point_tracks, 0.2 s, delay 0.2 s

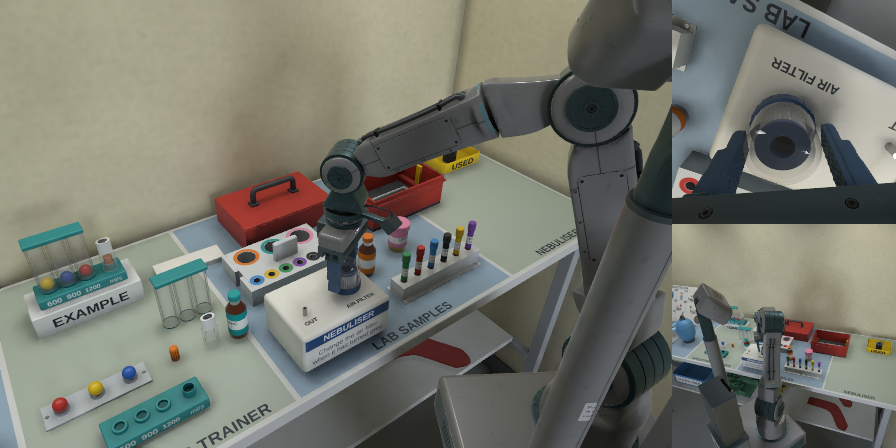R 12 91 943, -2 82 58, -42 52 -75, 61. Camera 736, 1 -82 -57
0: (343.4, 219.0, 0.874)
1: (350.3, 260.1, 0.973)
2: (332.1, 286.2, 0.913)

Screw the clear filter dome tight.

0: (343.7, 221.2, 0.869)
1: (330.7, 262.4, 0.967)
2: (353.6, 288.2, 0.910)
